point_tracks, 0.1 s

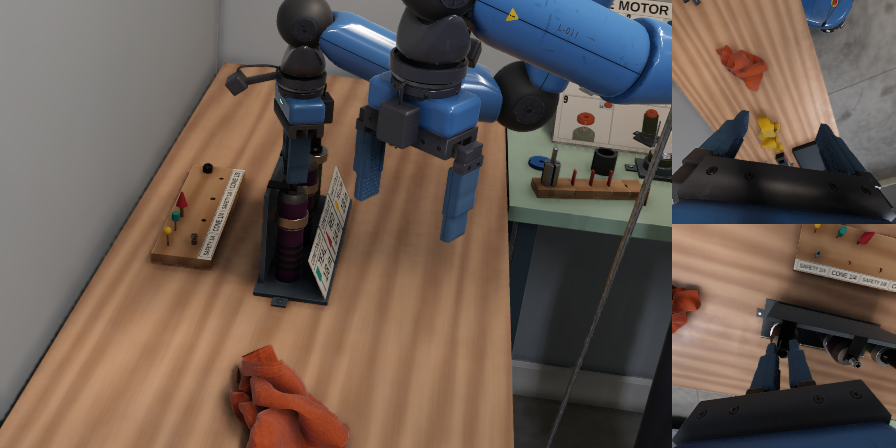R -59 -76 1523, -8 87 50, -27 -50 82, 17. L 70 -18 1020, -8 86 50, 75 38 -54, 94. Base. Camera 881, 8 -86 -50
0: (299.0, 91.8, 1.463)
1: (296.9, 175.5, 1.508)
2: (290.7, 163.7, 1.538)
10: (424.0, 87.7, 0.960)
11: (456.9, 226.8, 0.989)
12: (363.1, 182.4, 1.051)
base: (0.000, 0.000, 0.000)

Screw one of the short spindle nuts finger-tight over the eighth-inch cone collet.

0: (298.7, 91.9, 1.463)
1: (299.8, 177.9, 1.502)
2: (287.4, 161.7, 1.543)
10: (423.8, 87.8, 0.960)
11: (456.7, 227.0, 0.989)
12: (362.9, 182.6, 1.051)
